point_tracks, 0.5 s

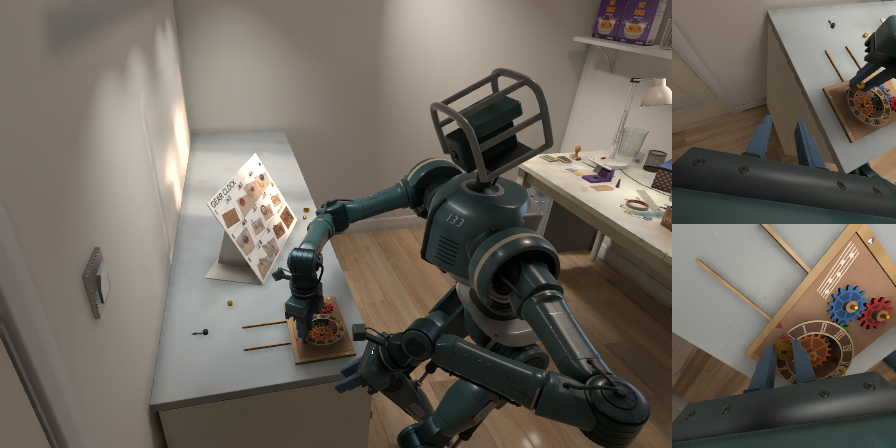R -78 267 1129, -2 86 50, 40 -45 79, 23. L 18 317 915, -65 53 54, 31 -46 83, 32. Base. Camera 836, 2 -87 -49
0: (303.4, 291.2, 1.068)
1: (300.1, 334.2, 1.112)
2: (307.9, 323.3, 1.146)
10: (385.5, 356.2, 0.850)
11: (347.3, 368.8, 0.936)
12: (339.7, 387.7, 0.893)
base: (0.000, 0.000, 0.000)

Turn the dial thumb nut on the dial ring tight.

0: (303.5, 291.4, 1.068)
1: (296.4, 330.5, 1.122)
2: (311.8, 327.6, 1.133)
10: (385.5, 356.4, 0.850)
11: (347.2, 368.9, 0.936)
12: (339.7, 387.9, 0.893)
